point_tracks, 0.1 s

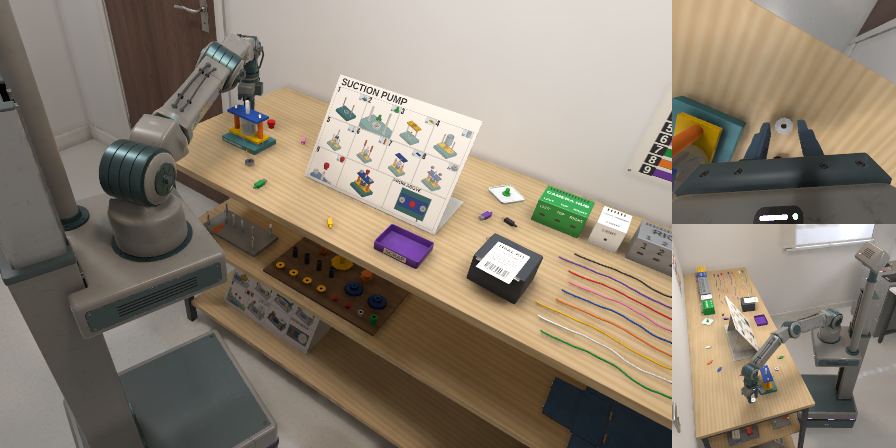R -292 -371 1605, -8 79 61, 8 -60 79, 38. Base. Camera 751, 7 -78 -62
0: (247.6, 79.1, 1.532)
1: (246.8, 117.3, 1.582)
2: (250.7, 110.1, 1.628)
base: (0.000, 0.000, 0.000)

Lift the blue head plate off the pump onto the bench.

0: (246.9, 64.7, 1.495)
1: (245.2, 104.2, 1.545)
2: (250.7, 97.3, 1.591)
